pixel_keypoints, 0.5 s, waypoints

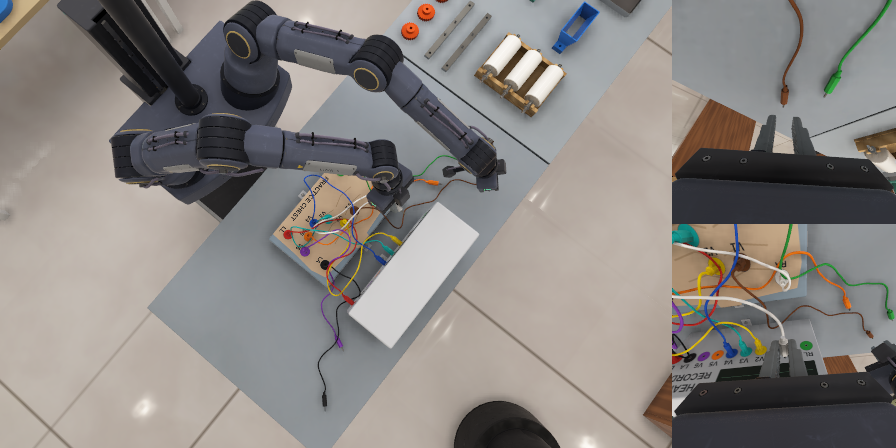R 150 -47 1122, 26 37 89, 66 -74 11, 11. L 431 -128 1236, 48 13 87, -1 -99 15, 22. Base. Camera 2131, -1 -15 -99

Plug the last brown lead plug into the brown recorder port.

R556449553561483549566475547 L646414503654419503655441503 B500500500
